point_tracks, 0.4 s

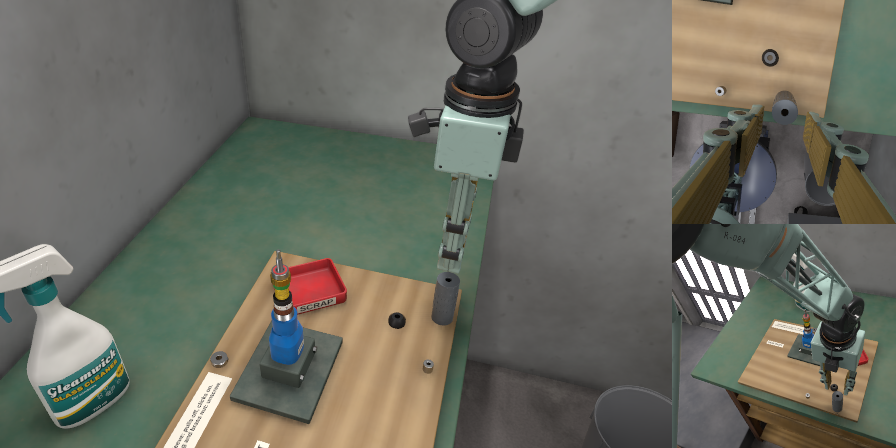R 180 33 832, 0 78 62, 32 -59 74, 48. Camera 727, 0 -78 -62
0: (464.4, 179.5, 0.757)
1: (449.1, 258.7, 0.807)
2: (455.9, 231.2, 0.857)

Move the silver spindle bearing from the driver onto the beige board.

0: (442.3, 149.2, 0.681)
1: (427.6, 239.0, 0.730)
2: (436.4, 210.2, 0.780)
